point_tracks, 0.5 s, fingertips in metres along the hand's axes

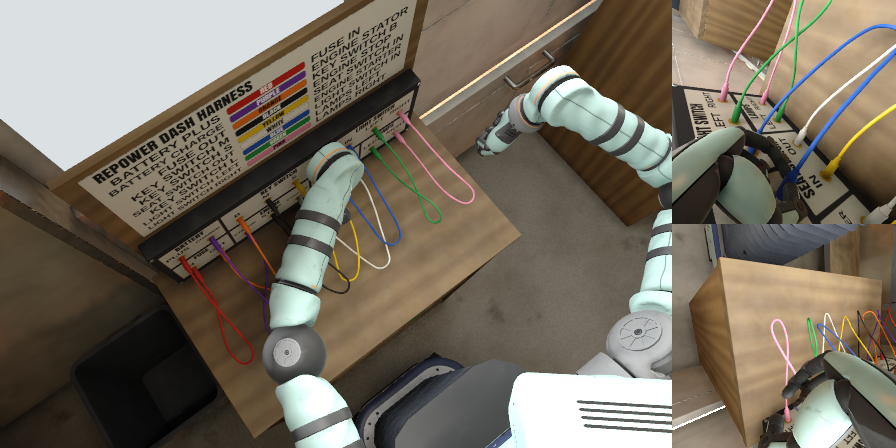R 292 -181 1013, -9 -38 92, -54 80 27, 10, tips 14 23 90, 15 56 92, 6 36 62. L -16 -101 1036, -50 14 85, -68 54 -49, 1, tips 16 -29 90, 19 -46 91, 6 -38 53. Base. Camera 1075, 0 -31 -95
0: (512.1, 143.5, 0.903)
1: (492.4, 121.8, 1.009)
2: (482.5, 135.3, 1.018)
3 thumb: (0.014, 0.023, 0.090)
4 index: (0.015, 0.056, 0.092)
5 middle: (0.006, 0.036, 0.062)
10: (359.9, 156.4, 0.934)
11: (323.1, 174.2, 1.031)
12: (330.4, 168.9, 1.041)
13 thumb: (0.016, -0.029, 0.090)
14 index: (0.019, -0.046, 0.091)
15 middle: (0.006, -0.038, 0.053)
base: (0.000, 0.000, 0.000)

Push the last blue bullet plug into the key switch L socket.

0: (511.7, 143.4, 0.903)
1: (492.1, 121.8, 1.009)
2: (482.2, 135.3, 1.018)
3 thumb: (0.015, 0.023, 0.090)
10: (359.3, 156.2, 0.934)
11: (322.7, 173.9, 1.032)
12: (329.8, 168.8, 1.041)
13 thumb: (0.019, -0.045, 0.081)
14 index: (0.019, -0.031, 0.080)
15 middle: (0.006, -0.038, 0.052)
